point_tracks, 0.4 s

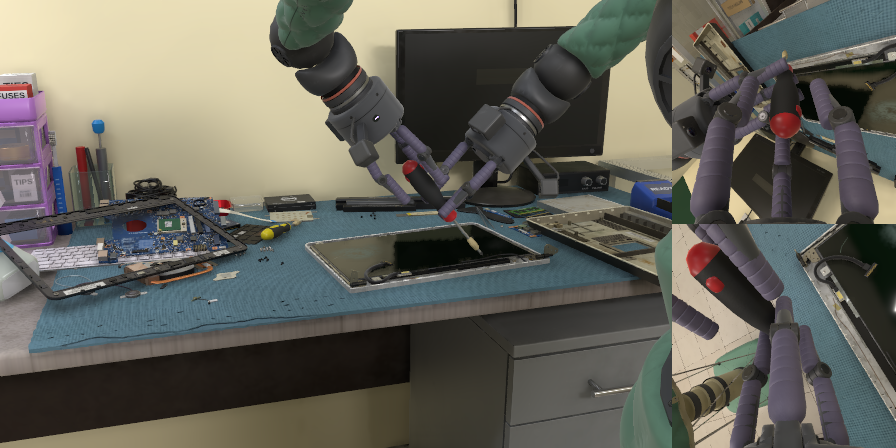R 144 -26 937, -67 74 3, -25 -26 93, 28. L 112 -60 908, 63 68 39, -74 68 1, 52. Camera 364, -2 -96 -28
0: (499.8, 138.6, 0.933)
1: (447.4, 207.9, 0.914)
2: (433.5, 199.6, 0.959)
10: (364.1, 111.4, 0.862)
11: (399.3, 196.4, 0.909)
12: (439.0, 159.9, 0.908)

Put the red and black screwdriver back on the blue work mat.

0: (499.8, 138.3, 0.933)
1: (443.2, 205.3, 0.927)
2: (437.4, 201.7, 0.946)
10: (322.6, 61.6, 0.830)
11: (361.3, 152.3, 0.877)
12: (402.4, 114.5, 0.876)
